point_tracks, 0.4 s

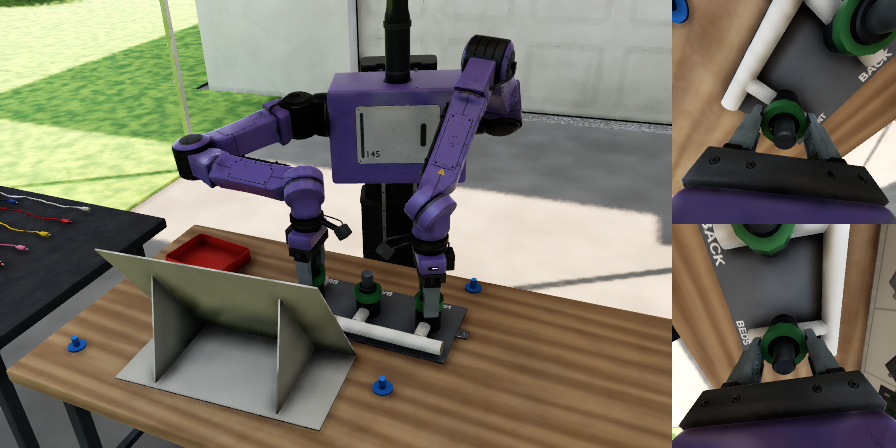R -51 110 1306, 6 87 49, -37 47 -80, 57. L 182 151 1202, 6 87 49, -1 -49 87, 57. Base. Camera 799, -6 -87 -49
0: (306.7, 226.0, 1.247)
1: (318.2, 265.0, 1.337)
2: (303.6, 284.5, 1.275)
10: (428.5, 247.9, 1.144)
11: (424.8, 288.3, 1.236)
12: (430.4, 311.6, 1.169)
base: (0.000, 0.000, 0.000)

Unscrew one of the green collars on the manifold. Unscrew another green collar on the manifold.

0: (306.5, 225.9, 1.248)
1: (316.5, 266.7, 1.331)
2: (305.0, 282.4, 1.282)
10: (428.5, 248.0, 1.144)
11: (424.2, 287.0, 1.241)
12: (430.9, 313.3, 1.165)
